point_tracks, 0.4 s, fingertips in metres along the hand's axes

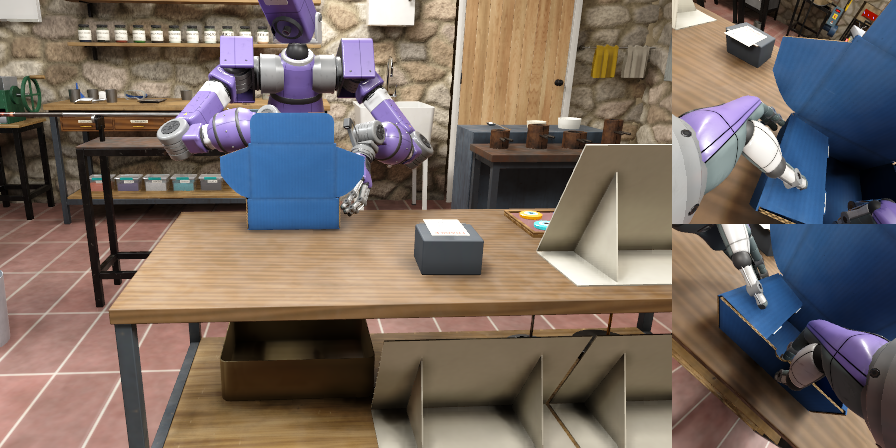R -132 -63 1487, -1 92 39, 28 38 -88, 0, tips 15 39 124, 21 52 125, 4 49 124, -12 45 121. L -3 -69 1413, -73 68 -7, -53 -49 69, 89, tips 19 5 125, 21 -100 125, 4 -100 125, -12 -100 121. Base. Camera 416, 1 -96 -29
0: (284.5, 156.3, 1.440)
1: (285.0, 198.2, 1.496)
2: (286.6, 200.8, 1.478)
3 thumb: (0.015, 0.039, 0.124)
4 index: (0.021, 0.052, 0.125)
5 middle: (0.004, 0.049, 0.124)
6 ring: (-0.012, 0.045, 0.121)
10: (367.9, 164.4, 1.422)
11: (322.8, 186.4, 1.451)
12: (345.4, 206.1, 1.376)
13 thumb: (0.019, 0.005, 0.125)
14 index: (0.021, -0.100, 0.125)
15 middle: (0.004, -0.100, 0.125)
16 ring: (-0.012, -0.100, 0.121)
base: (0.000, 0.000, 0.000)

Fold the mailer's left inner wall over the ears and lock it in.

0: (284.5, 158.9, 1.442)
1: (284.9, 200.4, 1.500)
2: (286.4, 203.0, 1.482)
3 thumb: (0.016, 0.066, 0.111)
4 index: (0.019, 0.033, 0.116)
5 middle: (0.004, 0.046, 0.122)
6 ring: (-0.012, 0.043, 0.119)
10: (367.7, 165.0, 1.423)
11: (322.8, 187.4, 1.452)
12: (345.5, 206.8, 1.376)
13 thumb: (0.013, 0.005, 0.124)
14 index: (0.021, -0.099, 0.125)
